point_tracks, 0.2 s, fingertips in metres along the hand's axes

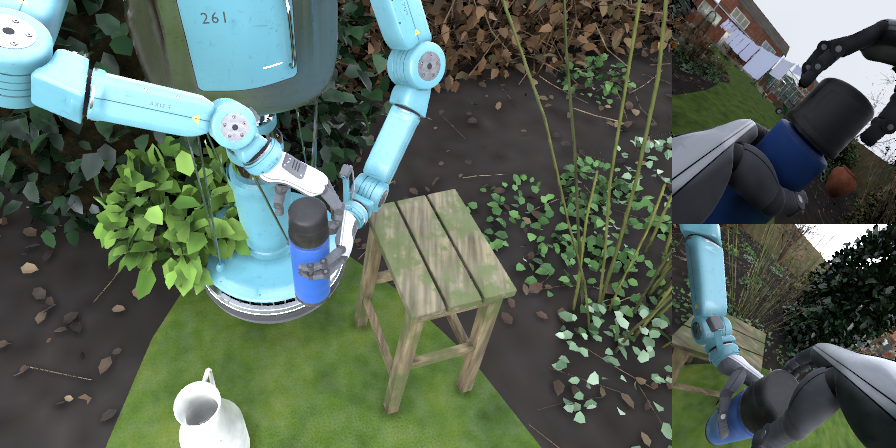R -51 -18 877, 0 65 76, 98 14 -12, 84, tips 15 -3 124, 21 96 126, 4 97 126. L -70 59 955, -92 32 -20, -38 -70 60, 51, tips 15 -14 123, 21 -80 125, 4 -79 125. Camera 1491, 0 -65 -76
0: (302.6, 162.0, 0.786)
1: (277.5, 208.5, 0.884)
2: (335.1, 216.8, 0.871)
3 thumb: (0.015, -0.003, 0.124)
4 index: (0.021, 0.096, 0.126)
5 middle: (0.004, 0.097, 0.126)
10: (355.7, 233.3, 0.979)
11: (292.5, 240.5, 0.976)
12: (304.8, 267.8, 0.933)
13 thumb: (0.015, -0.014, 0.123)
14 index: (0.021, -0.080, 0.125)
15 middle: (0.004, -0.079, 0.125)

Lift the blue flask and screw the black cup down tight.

0: (302.6, 162.0, 0.786)
1: (276.6, 212.7, 0.877)
2: (335.5, 212.5, 0.877)
10: (355.6, 232.8, 0.978)
11: (293.6, 242.9, 0.971)
12: (303.4, 264.4, 0.938)
13 thumb: (0.018, -0.041, 0.119)
14 index: (0.021, -0.061, 0.122)
15 middle: (0.004, -0.068, 0.122)
